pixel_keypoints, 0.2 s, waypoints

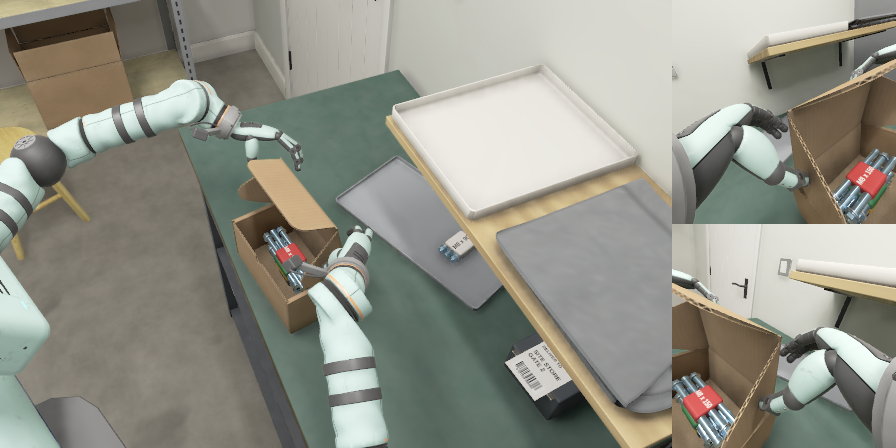R 6 43 1050, -31 8 95, 65 -71 27, 59, tips 11 4 104, 18 74 105, 3 75 105. L -106 -96 1166, 36 89 28, -93 37 1, 59, tips 11 -4 104, 18 -75 105, 3 -75 105. Base. Camera 1856, 1 -64 -77

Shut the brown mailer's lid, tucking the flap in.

R516527507478558507510505507t503500501i500500500m500500500 L416343491422445493463420491t502501500i500500500m500500500 B500500500
